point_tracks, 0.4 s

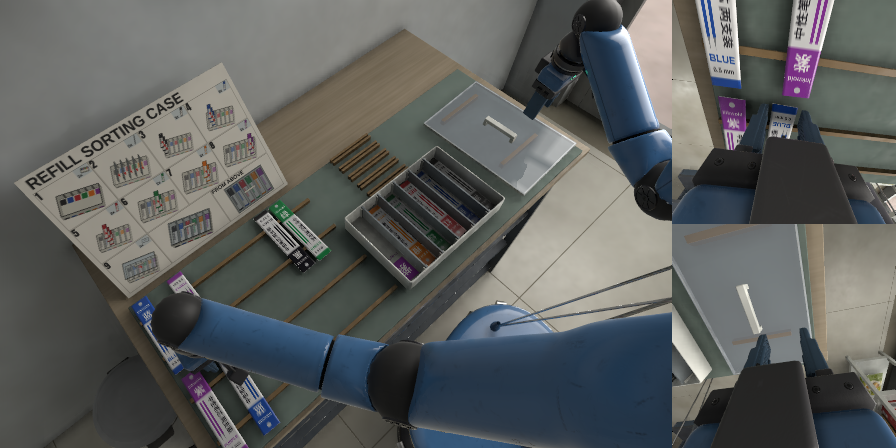R 452 -264 947, -2 42 91, 76 -59 28, 44. L -207 242 788, 5 49 87, 79 -56 27, 44. Base. Camera 830, -5 -48 -87
0: (565.4, 64.1, 0.838)
1: (528.7, 112.1, 0.938)
2: (546.6, 97.6, 0.957)
10: (202.6, 337.5, 0.683)
11: (237.8, 342.8, 0.796)
12: (208.3, 364.9, 0.779)
base: (0.000, 0.000, 0.000)

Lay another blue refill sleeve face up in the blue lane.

0: (565.6, 64.1, 0.838)
1: (528.7, 112.1, 0.938)
2: (546.6, 97.6, 0.957)
10: (202.5, 337.5, 0.683)
11: (227.7, 350.2, 0.791)
12: (218.4, 357.1, 0.785)
